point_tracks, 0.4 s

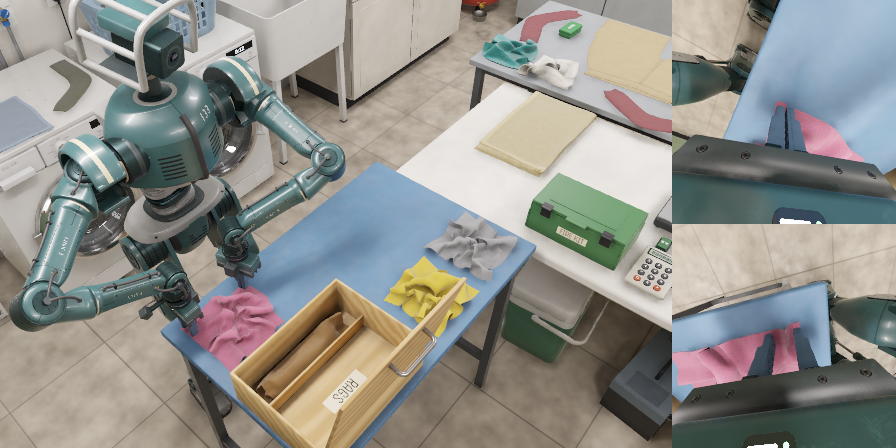R -381 269 1532, 4 69 72, -73 -47 49, 27. L -257 164 1627, 3 70 71, 91 28 -31, 2. Base. Camera 2084, -4 -70 -72
0: (177.9, 298.5, 1.445)
1: (194.2, 331.2, 1.520)
2: (183.1, 321.2, 1.543)
10: (235.9, 253.5, 1.542)
11: (245.6, 283.7, 1.623)
12: (238.9, 281.2, 1.630)
base: (0.000, 0.000, 0.000)

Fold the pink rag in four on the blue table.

0: (179.6, 300.4, 1.445)
1: (194.8, 332.0, 1.522)
2: (185.7, 323.7, 1.541)
10: (236.4, 254.3, 1.544)
11: (246.4, 284.4, 1.625)
12: (239.3, 281.8, 1.632)
